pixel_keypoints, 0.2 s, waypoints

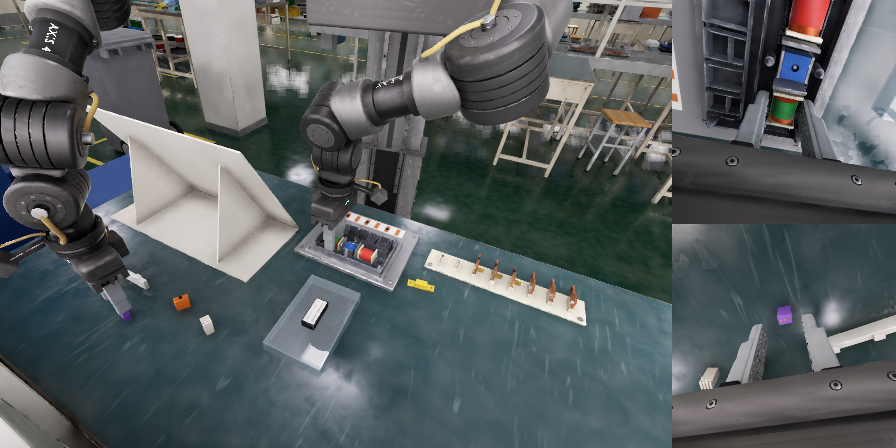R -365 123 541, -3 78 62, -80 -40 46, 37. L -4 34 706, -3 78 62, -47 54 -70, 31. Base. Camera 502, 3 -78 -62

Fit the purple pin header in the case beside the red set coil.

R250535512291626511274600510 L499445488 B500500500
